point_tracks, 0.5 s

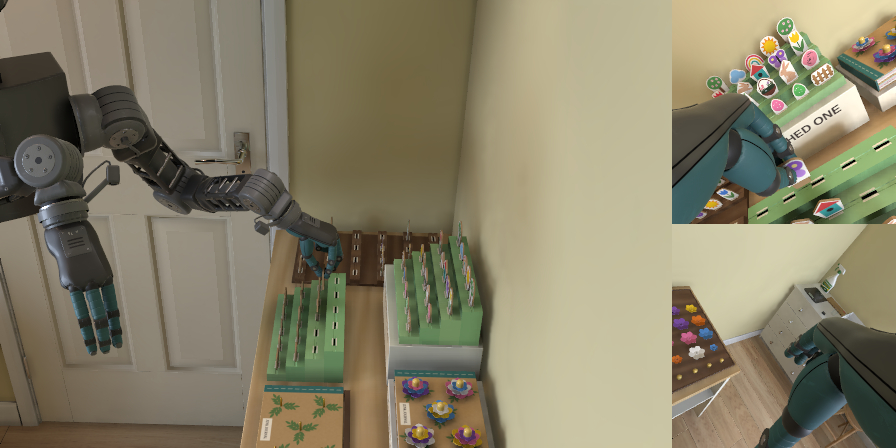R -326 129 1091, -1 85 53, 48 47 -74, 96, tips 15 -12 123, 21 106 124, 4 106 125, -13 107 122. L -26 100 1668, 10 85 52, -99 8 7, 0, tips 15 -39 124, 23 -53 126, 6 -53 125, -10 -43 56. Base. Camera 1151, 1 -85 -53
0: (87.1, 243.4, 1.028)
1: (90.2, 293.3, 1.134)
2: (111.4, 339.8, 1.048)
3: (0.015, -0.012, 0.123)
4: (0.021, 0.106, 0.124)
5: (0.004, 0.106, 0.125)
6: (-0.013, 0.107, 0.122)
10: (316.1, 222.1, 1.606)
11: (318.0, 270.3, 1.669)
12: (327.3, 269.6, 1.668)
13: (0.015, -0.039, 0.124)
14: (0.023, -0.053, 0.126)
15: (0.006, -0.053, 0.125)
16: (-0.010, -0.043, 0.056)
base: (0.000, 0.000, 0.000)

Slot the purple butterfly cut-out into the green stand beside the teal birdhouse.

0: (86.9, 243.7, 1.028)
1: (90.0, 293.6, 1.135)
2: (111.3, 340.1, 1.048)
10: (308.6, 261.6, 1.593)
11: (310.4, 309.0, 1.655)
12: (319.8, 308.4, 1.654)
13: (0.016, -0.050, 0.121)
14: (0.022, -0.047, 0.123)
15: (0.006, -0.049, 0.122)
